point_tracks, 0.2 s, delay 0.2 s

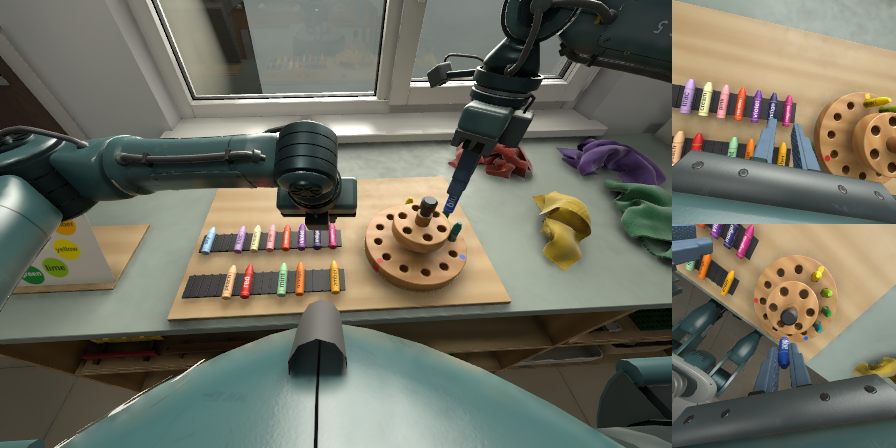R 188 -60 386, -7 75 65, 60 -49 63, 14. L -23 -14 462, 3 25 97, 100 0 -3, 21. Base. Head -3 49. Camera 466, 0 -66 -75
0: (495.3, 99.7, 0.308)
1: (454.3, 188.4, 0.375)
2: (460.8, 179.5, 0.397)
10: (315.6, 191.0, 0.346)
11: (333.8, 215.4, 0.461)
12: (311.3, 215.4, 0.463)
base: (0.000, 0.000, 0.000)
head: (-0.051, 0.850)

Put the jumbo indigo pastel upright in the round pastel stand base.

0: (523.8, 131.6, 0.314)
1: (476.6, 206.4, 0.396)
2: (484.9, 198.2, 0.409)
10: (310.2, 180.2, 0.390)
11: (326.8, 219.3, 0.494)
12: (305.7, 219.9, 0.494)
